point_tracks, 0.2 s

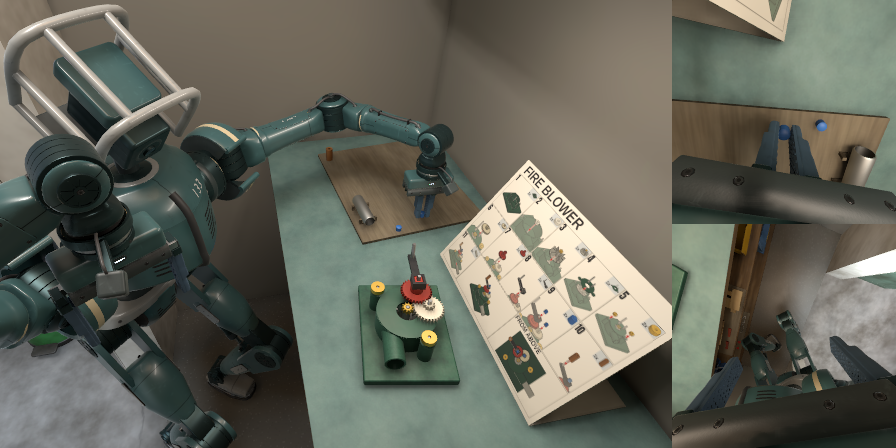R -255 107 523, -1 74 67, -72 46 -52, 110. L 222 -31 1044, -1 75 66, -99 10 -12, 14. Base. Camera 733, 1 -75 -67
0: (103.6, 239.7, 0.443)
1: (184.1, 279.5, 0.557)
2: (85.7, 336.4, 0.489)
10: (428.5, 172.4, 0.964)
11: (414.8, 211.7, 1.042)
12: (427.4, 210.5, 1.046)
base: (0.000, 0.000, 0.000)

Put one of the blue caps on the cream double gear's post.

0: (103.4, 239.8, 0.443)
1: (184.0, 279.5, 0.557)
2: (85.5, 336.5, 0.489)
10: (420.4, 171.4, 0.923)
11: (409.1, 211.8, 1.002)
12: (417.1, 211.5, 1.003)
